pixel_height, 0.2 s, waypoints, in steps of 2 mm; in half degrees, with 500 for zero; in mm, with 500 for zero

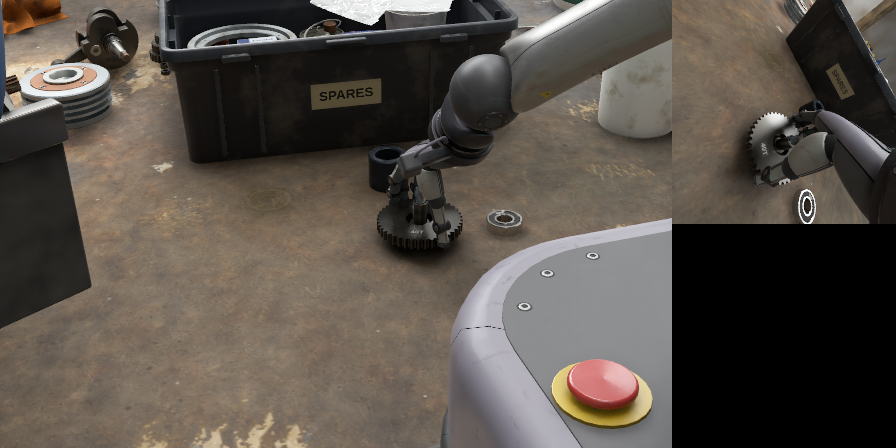R 75 536 899, 2 100 -5, -45 5 89, 81, tips 12 1 106, 17 98 99, 3 98 101, -11 94 100. Camera 561, -2 51 86, 100 4 0

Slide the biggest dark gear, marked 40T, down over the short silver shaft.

R423223011500500500488t501529499i500486505m500490502r501498501
